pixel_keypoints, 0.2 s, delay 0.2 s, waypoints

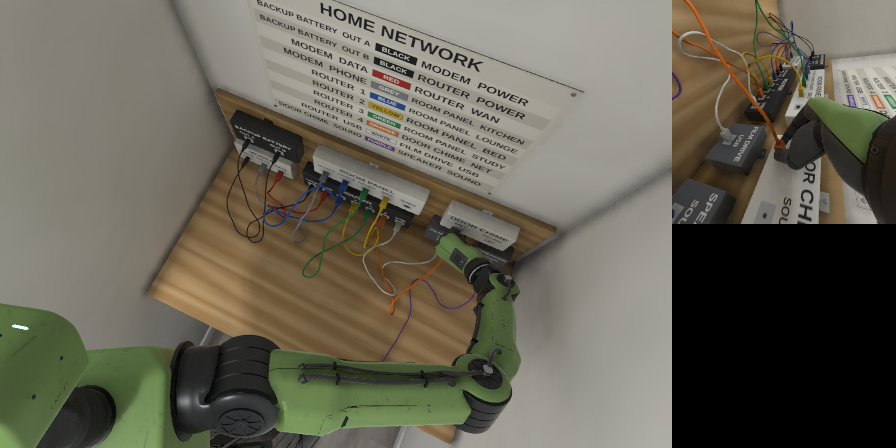R 293 33 1108, 32 -41 85, -90 -41 14, 1, tips 16 36 124, 16 60 125, 7 45 63, -10 43 56. Base. Camera 2063, -1 -31 -95

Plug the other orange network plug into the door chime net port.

R614551501623516499618513499t504535481i508464480m500500499 B500500499
